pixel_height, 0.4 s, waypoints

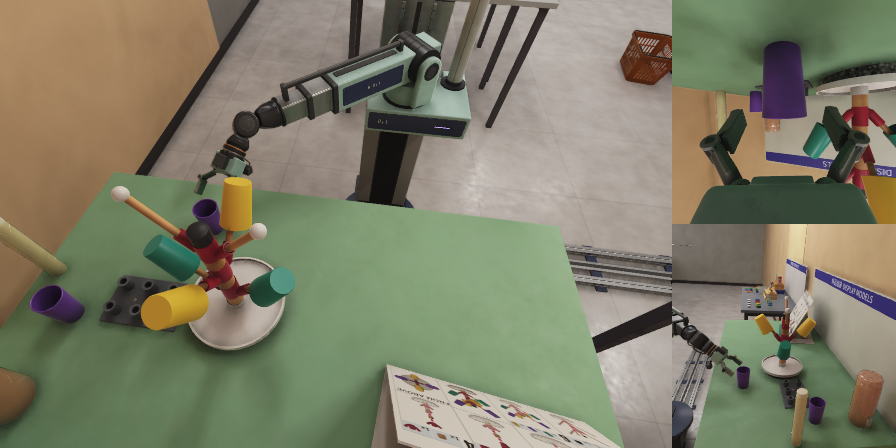R -327 723 582, -39 54 -74, 89 0 -47, 94. Base. Camera 815, 2 82 58, 100 -2 0

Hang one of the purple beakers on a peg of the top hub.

R207218055500500500500 B500500500
